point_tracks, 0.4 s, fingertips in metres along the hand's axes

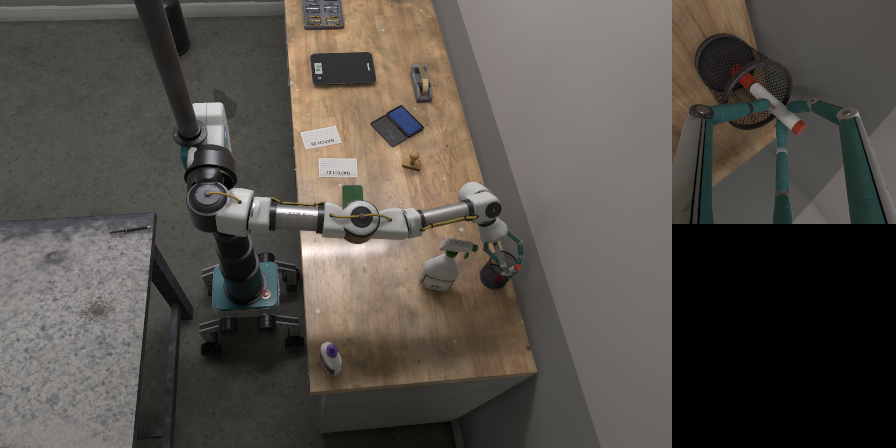R 546 139 1539, 52 73 44, 57 9 -82, 23, tips 0 -27 200, 13 3 199, -13 3 199. Base. Camera 2523, 5 -49 -87
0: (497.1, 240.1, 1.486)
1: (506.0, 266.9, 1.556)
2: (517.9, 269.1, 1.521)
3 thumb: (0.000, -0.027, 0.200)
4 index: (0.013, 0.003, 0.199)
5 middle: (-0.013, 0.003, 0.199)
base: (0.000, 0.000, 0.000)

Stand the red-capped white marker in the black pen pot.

0: (497.0, 240.7, 1.489)
1: (502.6, 266.9, 1.569)
2: (521.0, 270.4, 1.514)
3 thumb: (0.000, -0.028, 0.200)
4 index: (0.032, 0.014, 0.198)
5 middle: (-0.032, 0.014, 0.198)
